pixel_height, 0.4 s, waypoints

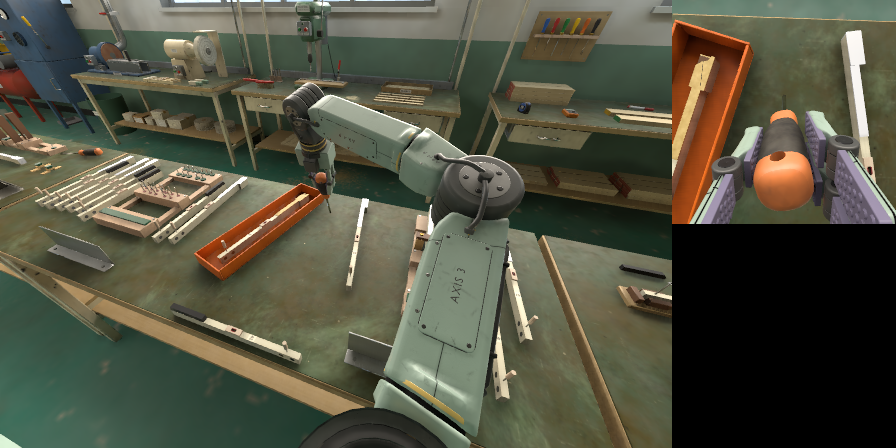R -37 381 616, 11 94 32, 95 0 -30, 32. Base. Camera 539, 0 66 76, 100 0 0

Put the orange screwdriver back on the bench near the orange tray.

R321188149498500501494 B500500500
